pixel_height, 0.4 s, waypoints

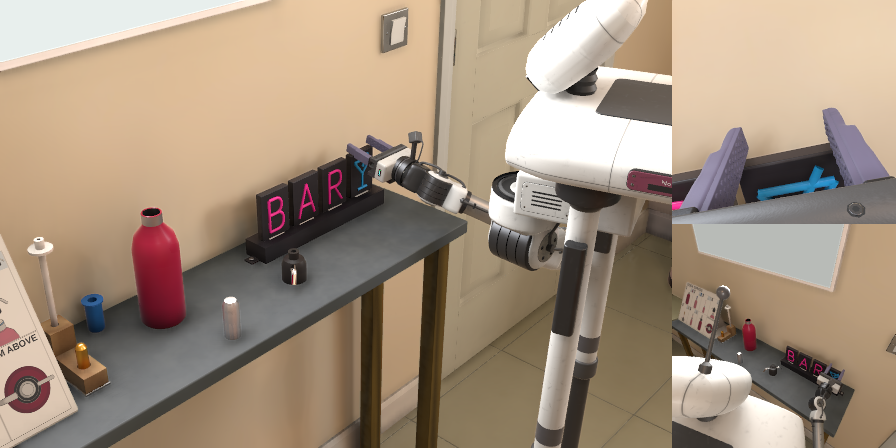R 54 846 1950, -72 -19 67, 68 1 73, 59. Base. Camera 1015, 0 48 88, 100 1 0

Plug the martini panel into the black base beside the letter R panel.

R360147161500500500500 B500500500
